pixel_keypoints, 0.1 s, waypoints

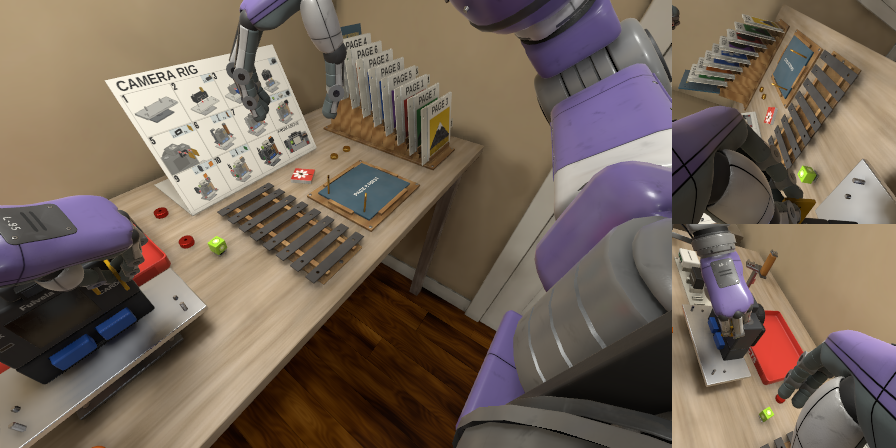R -45 -126 302, 0 73 68, -100 1 -1, 59, tips 15 9 124, 21 84 125, 4 84 125, -13 84 121. L -247 53 316, -33 43 84, -63 56 -54, 0, tips 14 -39 124, 23 -52 125, 6 -53 125, -10 -44 55. Base. Head -50 43. Camera 433, 0 -73 -68

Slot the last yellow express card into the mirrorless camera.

R443116502493323502423324502t500500500i500500500m500500500r500500500 L235512523270577518287560517t502482492i498510496m500508495r500500500 B500500500 E501500
